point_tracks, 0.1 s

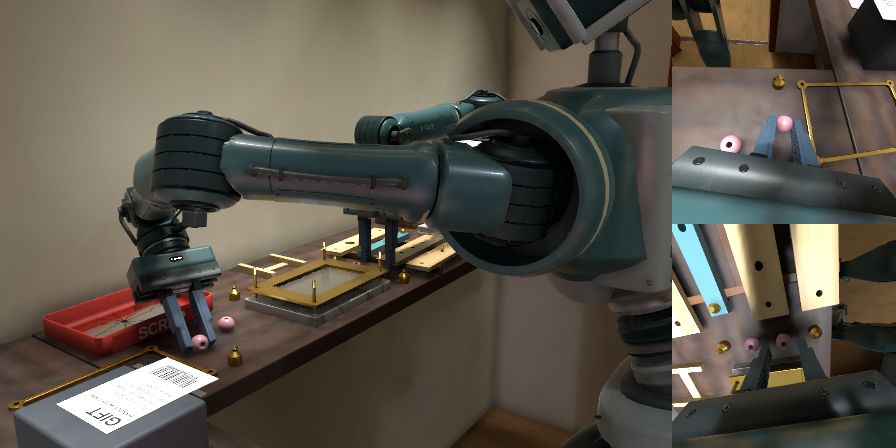R 73 55 1069, 2 97 23, 84 11 -53, 36. L -180 149 803, 40 84 -36, -81 14 -57, 21. Base. Camera 1191, -2 -97 -23
0: (376.8, 186.5, 1.042)
1: (363.0, 252.9, 1.084)
2: (391.6, 257.3, 1.054)
10: (167.9, 257.8, 0.847)
11: (181.0, 341.5, 0.792)
12: (210.7, 333.7, 0.815)
base: (0.000, 0.000, 0.000)

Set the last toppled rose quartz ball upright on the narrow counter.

0: (376.6, 186.3, 1.042)
1: (362.8, 252.8, 1.084)
2: (391.4, 257.2, 1.054)
10: (167.3, 251.5, 0.844)
11: (181.0, 335.0, 0.789)
12: (209.4, 327.8, 0.812)
